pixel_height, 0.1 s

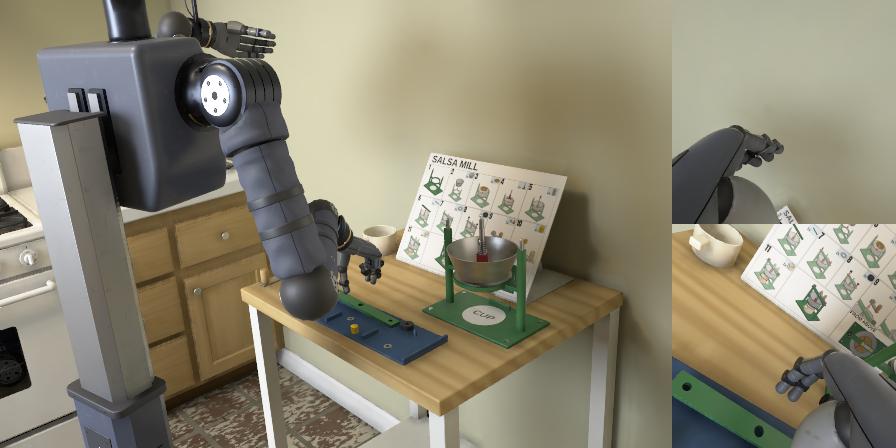R -1 617 1365, -3 100 6, 78 -2 62, 55, tips 15 12 124, 24 81 125, 6 82 125, -10 40 66, -21 39 59. L -166 82 1613, 98 19 0, 3 -16 -99, 96, tips 15 12 123, 21 -106 124, 4 -106 125, -13 -107 122, -28 -104 102. Base. Camera 693, -3 33 94, 100 8 0

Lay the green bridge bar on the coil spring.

R358285068500500500501t500500500i500500500m500500500r500500500l500500500 L268035611t500500500 B500500500
